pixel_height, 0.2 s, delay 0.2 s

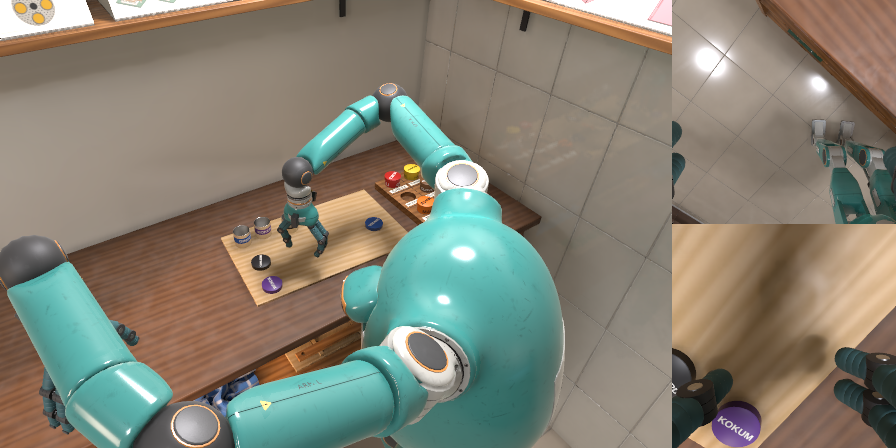R -96 848 930, 1 100 1, 95 -1 -33, 66, tips 0 -43 145, 12 41 146, -12 41 146. L -364 625 399, 0 100 0, 35 0 94, 126, tips 0 75 145, 12 -74 147, -12 -74 147. Base. Camera 938, -1 64 77, 100 1 0

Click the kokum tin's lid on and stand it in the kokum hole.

R275260088500501501501t500500500i500500500m500501500 L098376312500500500500 B500500500
